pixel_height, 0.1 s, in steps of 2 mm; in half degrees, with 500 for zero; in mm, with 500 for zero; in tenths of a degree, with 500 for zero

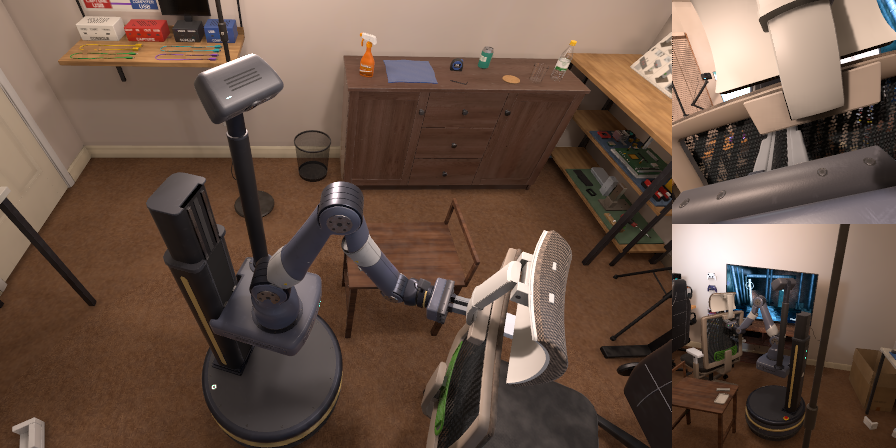R 394 826 466, 88 -21 -42, -43 0 -90, 11. Base. Camera 1783, 3 74 67, 100 -4 0

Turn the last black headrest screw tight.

R478310480500470499489 B500500500
